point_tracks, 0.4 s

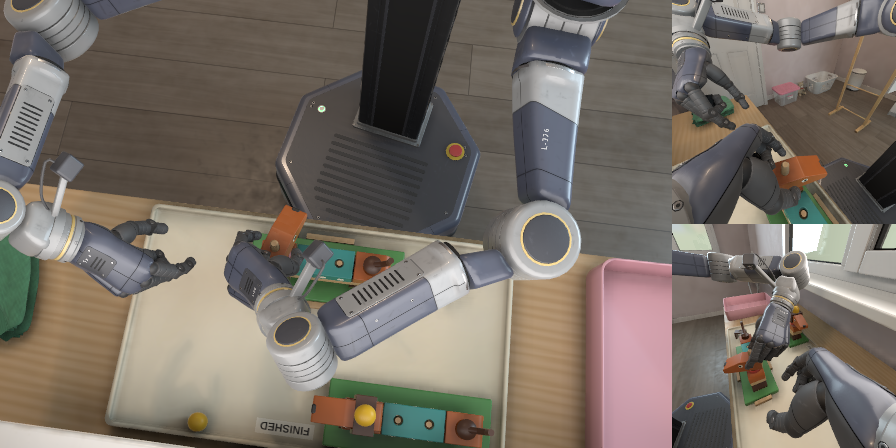R -225 31 889, 44 -14 89, 65 73 -21, 31, tips 15 15 125, 15 78 126, 7 44 74, -10 40 66, -21 39 60. L -88 31 925, 23 -27 94, 91 39 -12, 31, tips 15 -15 124, 15 -78 126, 6 -43 74, -10 -40 66, -21 -39 60. Base. Camera 1053, 0 -29 -96
0: (107.1, 262.3, 0.783)
1: (161.7, 232.3, 0.895)
2: (183.7, 259.2, 0.884)
3: (0.015, 0.015, 0.125)
4: (0.015, 0.078, 0.126)
5: (0.007, 0.044, 0.074)
6: (-0.010, 0.040, 0.066)
7: (-0.021, 0.039, 0.060)
10: (243.4, 272.6, 0.813)
11: (289.9, 251.5, 0.922)
12: (258.2, 237.5, 0.928)
13: (0.015, -0.015, 0.124)
14: (0.015, -0.078, 0.126)
15: (0.006, -0.043, 0.074)
16: (-0.010, -0.040, 0.066)
17: (-0.021, -0.039, 0.060)
base: (0.000, 0.000, 0.000)

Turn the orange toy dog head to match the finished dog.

0: (106.9, 262.2, 0.783)
1: (161.5, 232.3, 0.895)
2: (183.6, 259.2, 0.884)
3: (0.016, 0.015, 0.125)
4: (0.016, 0.079, 0.126)
10: (246.0, 269.7, 0.822)
11: (288.7, 247.8, 0.931)
12: (263.3, 236.7, 0.936)
13: (0.015, -0.022, 0.124)
14: (0.015, -0.070, 0.126)
